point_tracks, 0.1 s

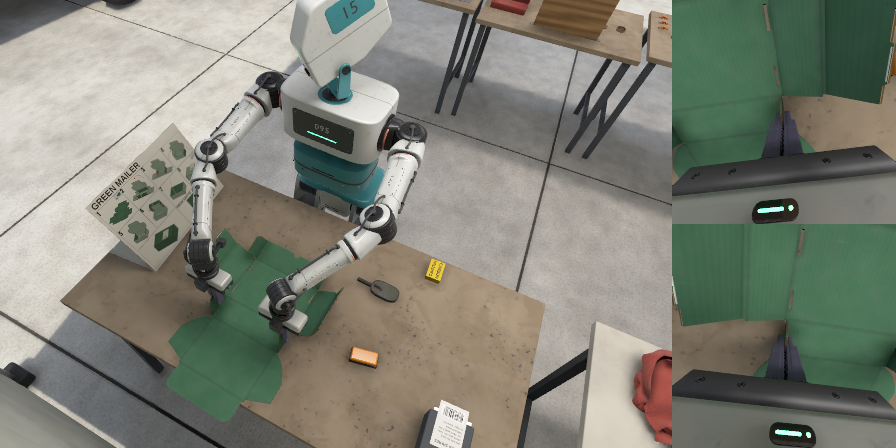R -368 235 1279, -5 63 78, 88 40 -26, 2. L -152 334 1217, -7 62 78, 88 41 -25, 2. Base. Camera 1220, 4 -60 -80
0: (209.7, 278.3, 1.185)
1: (213.9, 296.8, 1.281)
2: (219.7, 300.0, 1.276)
10: (282.2, 317.7, 1.123)
11: (286.8, 337.4, 1.214)
12: (280.4, 333.9, 1.220)
base: (0.000, 0.000, 0.000)

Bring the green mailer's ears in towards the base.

0: (211.2, 275.9, 1.190)
1: (214.1, 296.3, 1.281)
2: (219.3, 299.2, 1.276)
10: (284.2, 315.2, 1.126)
11: (287.2, 337.2, 1.212)
12: (281.4, 334.0, 1.218)
